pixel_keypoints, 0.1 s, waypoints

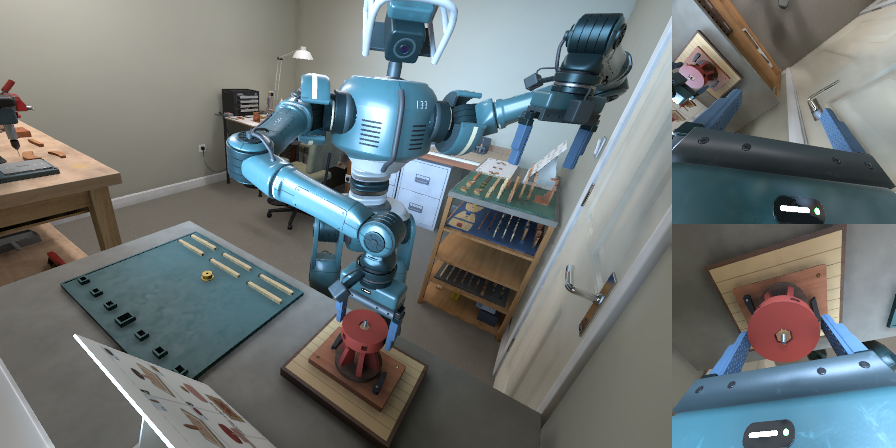R 55 198 595, -9 88 47, -82 -34 47, 97. L 402 -124 606, -10 88 46, 99 4 15, 110. Base. Camera 575, 10 -88 -46

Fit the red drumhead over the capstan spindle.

R537579500557678497501631503 L732305500 B500500500
